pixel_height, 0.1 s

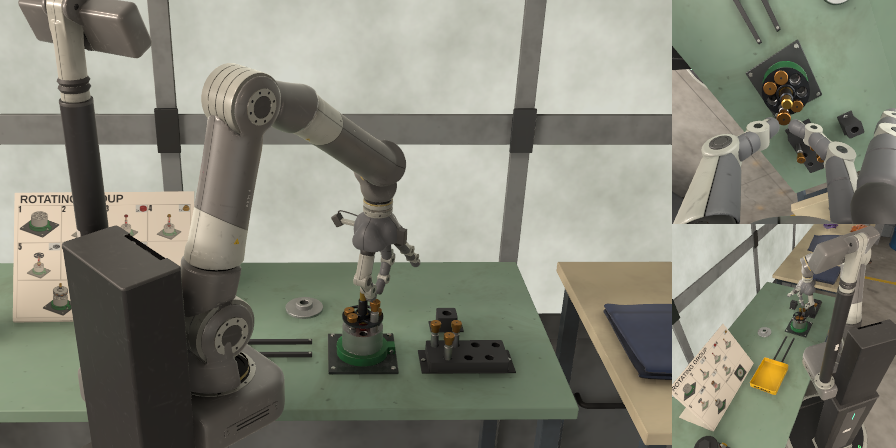R 89 907 1563, 0 100 0, 52 0 85, 12, tips 0 -19 175, 30 123 158, 0 16 178, -30 125 156. Camera 1088, 0 44 90, 100 -1 0

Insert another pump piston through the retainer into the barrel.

R374287181500500500492t500504500i500501499m500495500r500499500
